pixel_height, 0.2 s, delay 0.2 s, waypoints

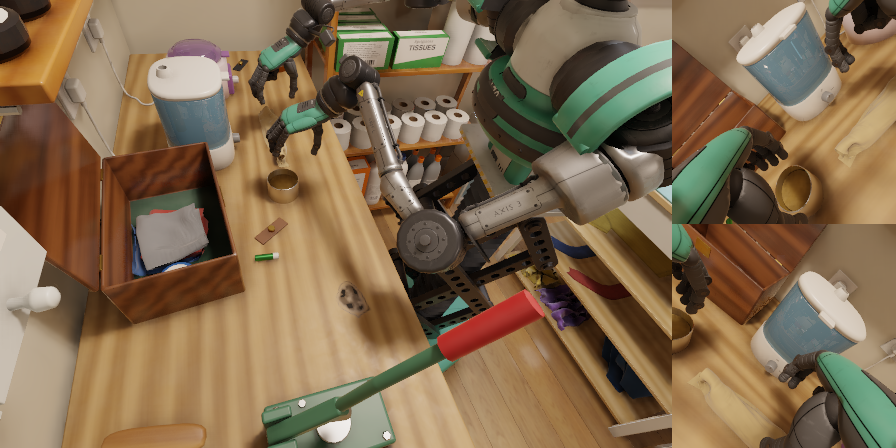R -106 479 794, -3 100 -2, -90 -3 -43, 66, tips 15 7 124, 24 87 125, 6 88 125, -10 40 66, -22 39 60. L -42 493 612, -6 100 1, 100 6 -1, 65, tips 15 -7 124, 21 -87 125, 4 -87 125, -13 -88 122, -27 -89 109. Base. Camera 614, 7 78 63, 100 -10 0

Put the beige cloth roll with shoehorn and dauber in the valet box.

R274087108501497500499t500500500i500500500m500501500r500500500l500500500 L287129107500497498499t500500500i500500500m500500500r500500500l499499500 B500500500
